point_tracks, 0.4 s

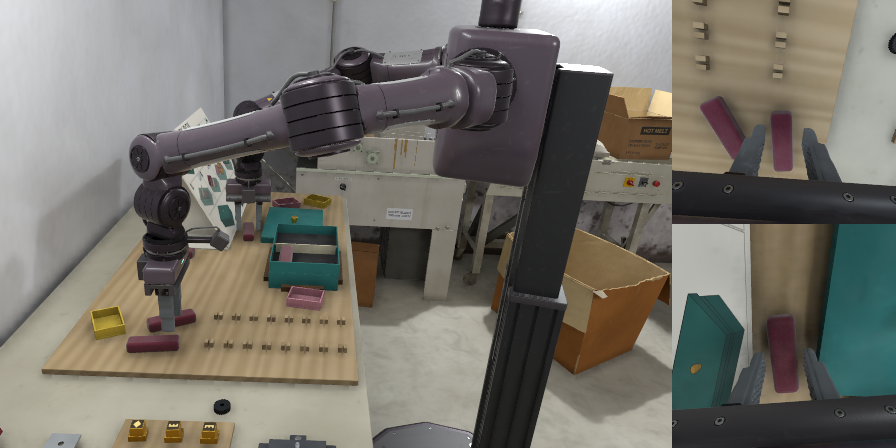R -228 3 1395, -6 92 38, 99 0 16, 38. L -281 158 914, -5 92 39, 4 39 -92, 38. Base. Camera 592, 6 -92 -38
0: (247.6, 180.4, 1.349)
1: (236.2, 224.2, 1.390)
2: (258.9, 224.1, 1.400)
10: (165.7, 252.6, 0.868)
11: (166.6, 325.2, 0.888)
12: (174.8, 306.6, 0.941)
base: (0.000, 0.000, 0.000)

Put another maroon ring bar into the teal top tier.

0: (247.5, 181.0, 1.350)
1: (238.9, 224.7, 1.392)
2: (256.2, 224.7, 1.399)
10: (144.9, 255.6, 0.868)
11: (147.1, 328.2, 0.888)
12: (152.4, 309.5, 0.940)
